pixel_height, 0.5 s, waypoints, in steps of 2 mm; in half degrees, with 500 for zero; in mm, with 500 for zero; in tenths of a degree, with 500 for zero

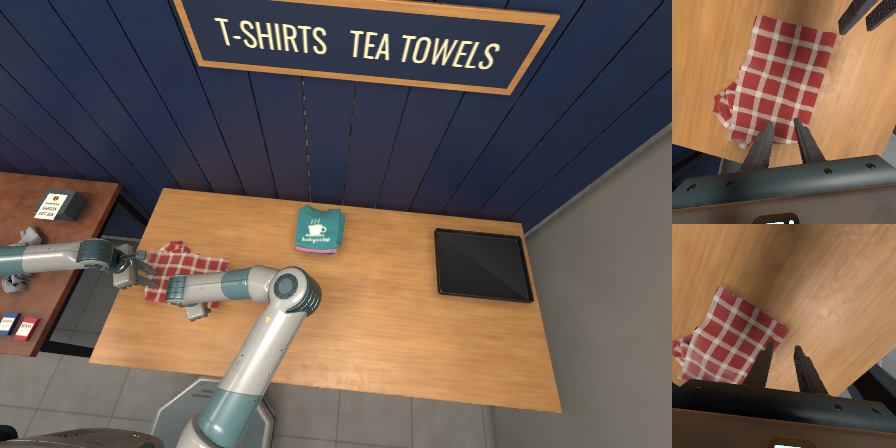R -409 1081 252, -11 99 8, 34 11 -93, 38. L -604 1067 339, 10 99 5, 33 2 -94, 37. Base. Camera 1970, 3 88 47, 100 -4 0

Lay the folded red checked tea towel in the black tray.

R208299443501430491503 L180256450486428506503 B500500500
